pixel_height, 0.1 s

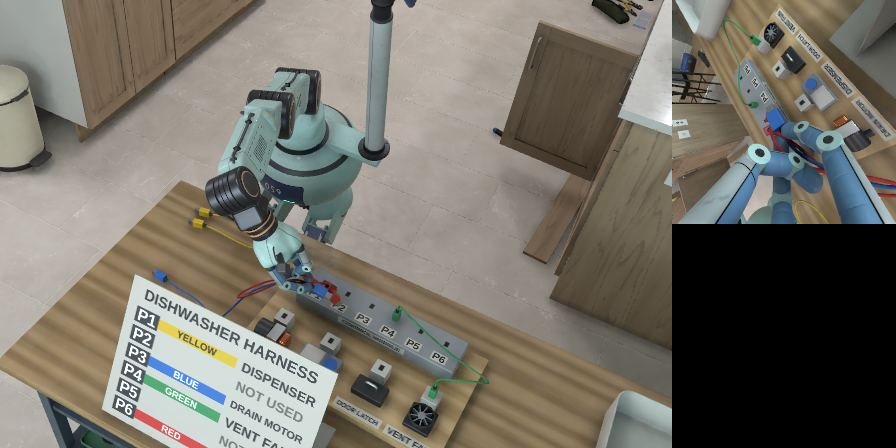R 42 1115 899, 58 81 -12, -78 59 19, 13, tips 0 28 102, 10 0 145, -5 -1 145. Base. Camera 1333, 6 72 69, 100 -9 0

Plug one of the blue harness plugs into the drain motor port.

R307281218500500500499t500500500i489500496m517496489 B500500500
